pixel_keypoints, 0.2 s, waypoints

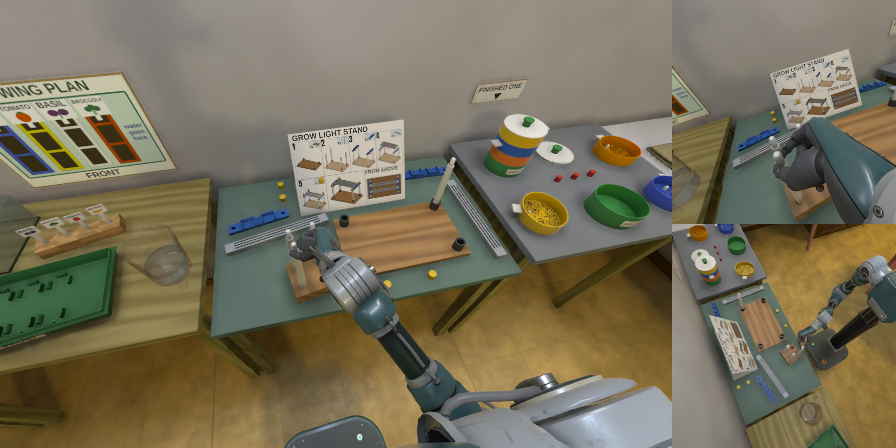R -92 58 657, -73 22 65, 30 -75 59, 1, tips 15 36 124, 16 59 125, 7 44 65, -10 41 57, -21 40 52. Base. Head -15 52. Camera 797, 0 -61 -79

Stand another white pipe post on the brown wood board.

R497520498459539501461531495t501512496i502489496m500500498r500500499l500500499
